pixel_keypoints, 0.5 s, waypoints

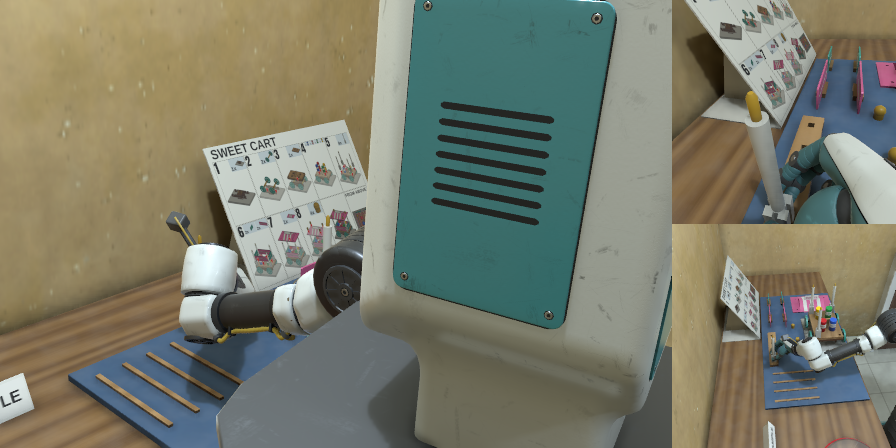R -216 139 1215, -52 56 65, 65 -23 72, 19, tips 15 27 125, 24 61 125, 6 62 126, -10 40 66, -22 39 59. Base. Camera 617, 3 -94 -34

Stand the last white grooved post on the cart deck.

R401566500366625505376619495t502520495i498489498m499492496r500500495l501501497 B500500500
